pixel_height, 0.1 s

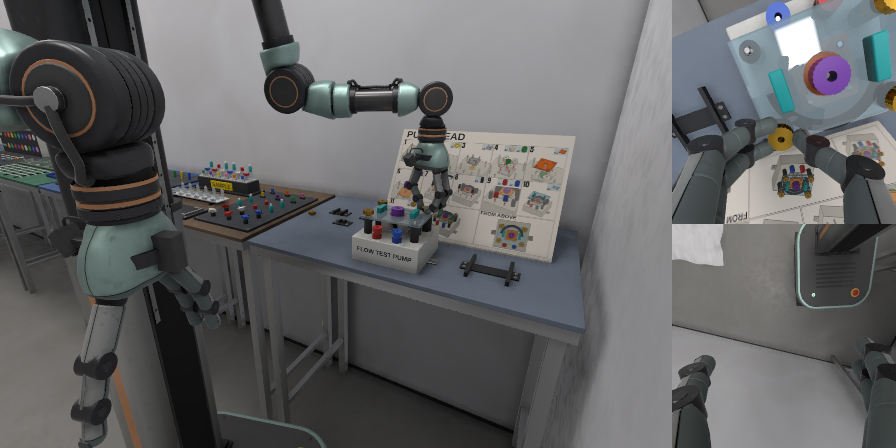R -172 237 270, 0 100 0, 23 0 97, 126, tips 0 -75 146, 12 74 147, -12 74 147. L 205 255 786, -1 100 0, -60 0 80, 14, tips 0 16 144, 12 -14 145, -12 -16 145. Base. Camera 374, -1 35 94, 100 2 0

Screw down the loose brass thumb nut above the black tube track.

R158358137 L426204121500543500487t500496498i500503499m500503499 B500500500
